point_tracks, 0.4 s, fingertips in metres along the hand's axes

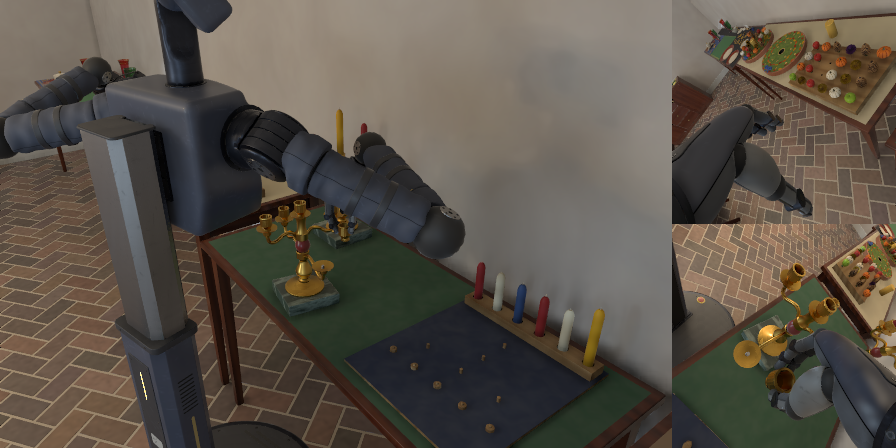R 20 10 1321, 17 93 34, -75 -10 65, 24, tips 15 27 124, 24 66 125, 6 66 125, -10 43 56, -22 41 51. L -630 -277 1615, 3 89 45, 19 44 -88, 96, tips 15 12 123, 21 -106 124, 4 -106 125, -13 -107 122, -28 -104 102. Camera 889, -3 -89 -45
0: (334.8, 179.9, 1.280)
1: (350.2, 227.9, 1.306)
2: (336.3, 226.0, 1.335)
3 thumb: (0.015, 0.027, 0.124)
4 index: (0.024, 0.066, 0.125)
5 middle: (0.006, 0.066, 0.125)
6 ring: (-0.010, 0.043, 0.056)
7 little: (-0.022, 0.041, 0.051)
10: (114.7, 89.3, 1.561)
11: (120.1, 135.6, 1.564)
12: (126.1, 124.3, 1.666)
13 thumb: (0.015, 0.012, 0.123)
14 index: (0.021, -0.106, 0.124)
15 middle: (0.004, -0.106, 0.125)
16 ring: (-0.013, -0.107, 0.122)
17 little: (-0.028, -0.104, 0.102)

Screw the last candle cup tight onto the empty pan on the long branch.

0: (313.4, 201.5, 1.289)
1: (328.3, 246.9, 1.327)
2: (317.9, 246.4, 1.341)
3 thumb: (0.016, 0.041, 0.120)
4 index: (0.023, 0.059, 0.123)
5 middle: (0.006, 0.059, 0.123)
7 little: (-0.021, 0.041, 0.051)
